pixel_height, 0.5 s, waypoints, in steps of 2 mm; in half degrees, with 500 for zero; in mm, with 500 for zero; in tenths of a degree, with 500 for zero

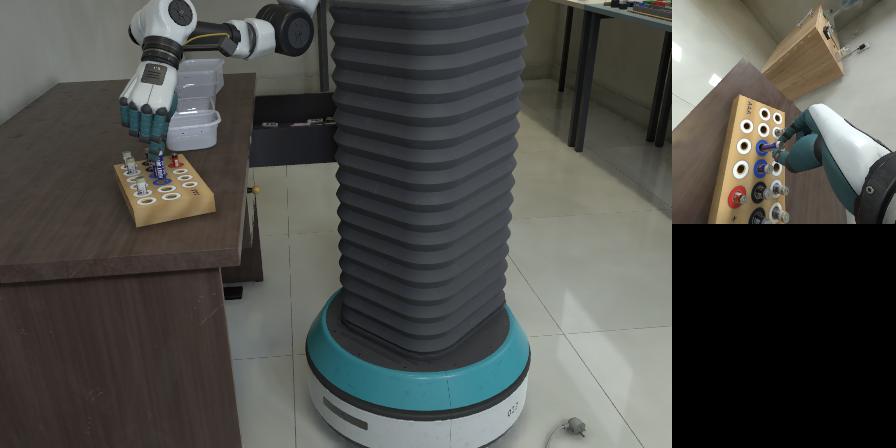R -304 323 992, -20 98 0, 0 0 -100, 3, tips 17 34 124, 16 59 126, 7 44 66, -10 42 59, -22 40 54. Base. Camera 1141, -1 42 91, 100 3 0

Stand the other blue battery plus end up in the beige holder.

R157150409500500500497t499505498i501495498m500500500r500500500l500500500 B500500500
